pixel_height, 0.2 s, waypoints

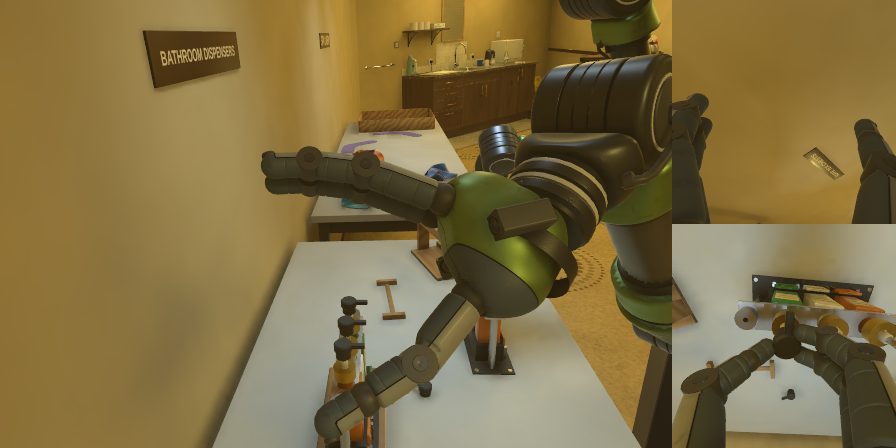R 292 445 947, 0 100 0, 8 0 -100, 14, tips 0 -16 143, 12 16 146, -12 15 146. L -23 131 239, -98 8 -19, 19 73 -66, 126, tips 0 75 145, 12 -74 147, -12 -74 147. Base. Camera 653, -2 37 93, 100 7 0

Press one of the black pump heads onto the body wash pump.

R479247196500500500486t500527485i500474488m500475488 L311281521500500500500 B500500500
